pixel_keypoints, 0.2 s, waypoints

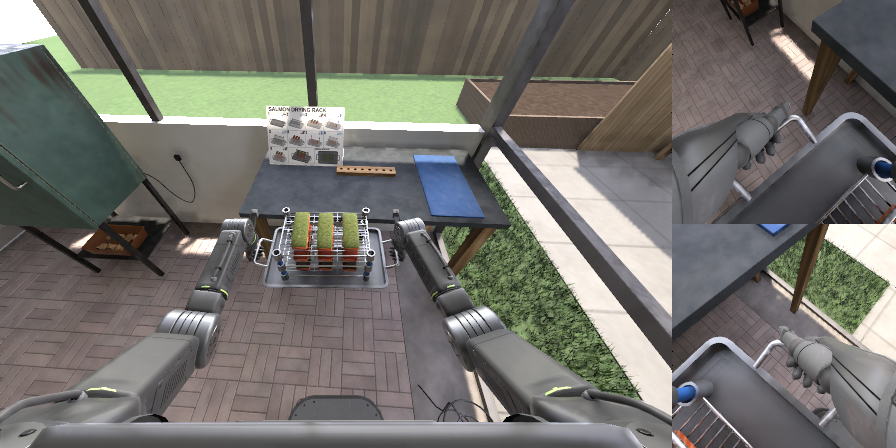R 177 91 820, -62 32 72, 79 26 56, 0, tips 53 81 67, 19 67 86, 4 60 87, -11 57 83, -26 56 74. L -246 90 822, 62 33 71, 79 -25 -56, 0, tips 54 -81 67, 19 -67 86, 4 -59 86, -11 -57 83, -27 -56 74. Base. Head 0 49. Camera 755, 0 -65 -76

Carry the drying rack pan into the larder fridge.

R576522490546535493550536493t498501500i500496498m500500500r500500500l501498500 L401520490433534493430536493t500500500i501504498m500500500r500500500l500501500 B316570512
